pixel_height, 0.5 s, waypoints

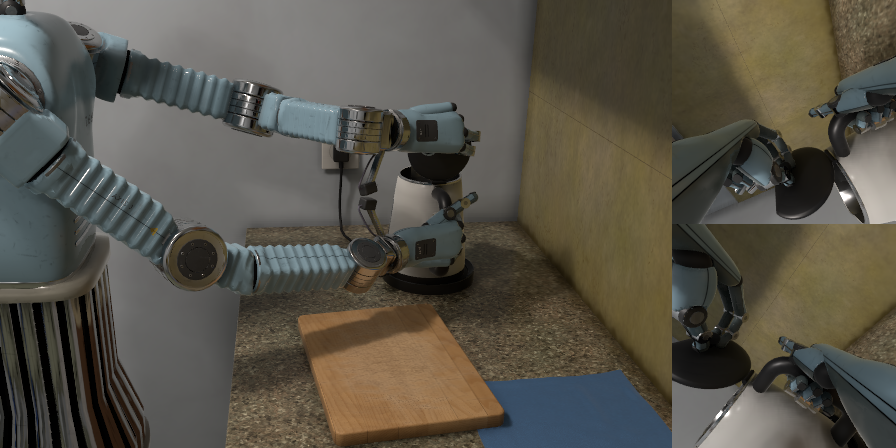R 194 480 1302, -3 0 100, 100 -1 3, 0, tips 67 133 68, 24 70 67, 6 70 62, -13 70 63, -30 72 74. L 185 343 1296, -6 31 95, -100 3 -7, 8, tips 17 -77 125, 27 -101 127, 7 -102 127, -10 -64 57, -22 -62 51. Camera 635, 0 36 93, 100 0 0

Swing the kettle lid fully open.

R441213157504499500500t499500499i500500498m500500498r500500499l500500500 L440142293499500500542t500527504i500478501m500474500r500500509l501500508
